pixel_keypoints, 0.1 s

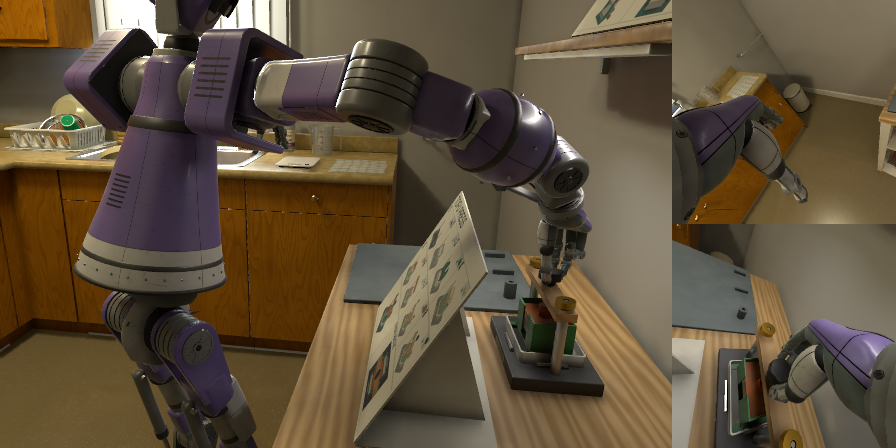R 363 79 894, -2 96 30, 66 -21 72, 39, tips 15 20 124, 24 73 125, 6 73 125, -10 40 65. L -186 -219 1524, -1 96 29, -62 22 -75, 96, tips 15 12 123, 21 -106 124, 4 -106 125, -13 -107 122. Base. Camera 1356, 2 -96 -29

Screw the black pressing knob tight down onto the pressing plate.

R724467503714578496713560508t500500500i500499500r500500501 L433321500 B500500500
